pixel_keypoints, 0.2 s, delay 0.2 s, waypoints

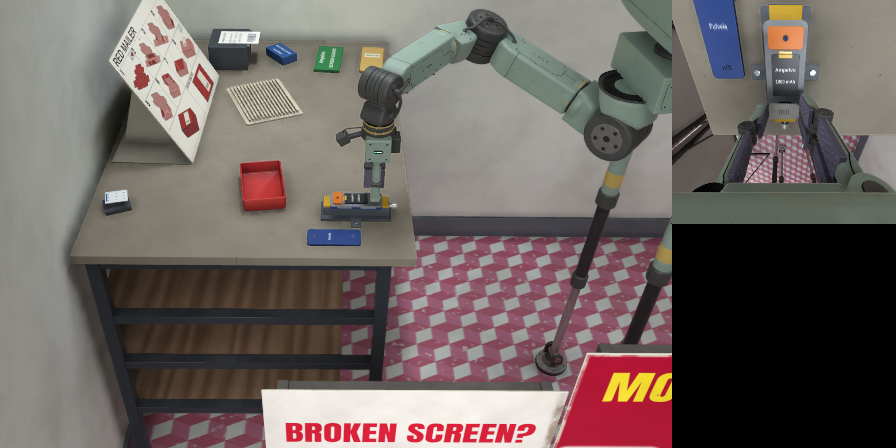R 84 -80 1589, -1 77 64, 0 -64 77, 38. Base. Camera 1034, 1 -76 -64

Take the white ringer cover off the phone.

R542375477540456480539435477 B500500500
